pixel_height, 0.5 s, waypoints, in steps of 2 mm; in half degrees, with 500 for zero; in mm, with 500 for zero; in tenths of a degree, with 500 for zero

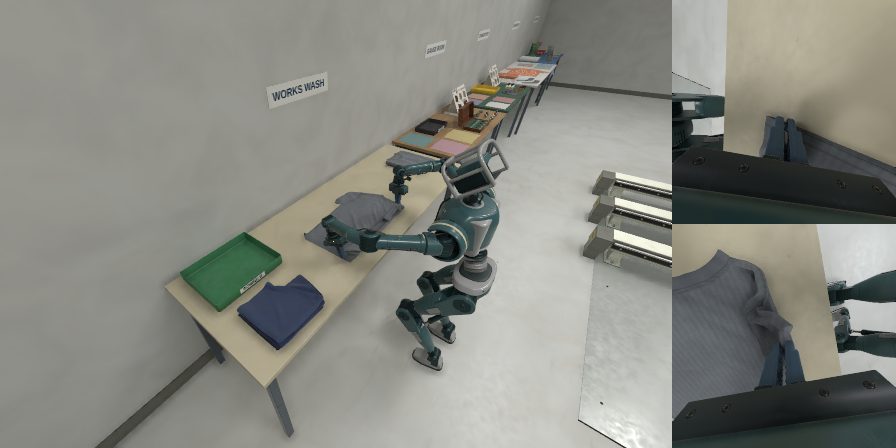R 372 995 1459, 7 100 -5, 72 -9 -69, 6. L 18 1071 1065, 33 90 -27, -71 43 56, 4. Base. Camera 1110, -1 62 78, 100 2 0

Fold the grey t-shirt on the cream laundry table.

R397201057500500500501 L346257019500500500502 B529500499
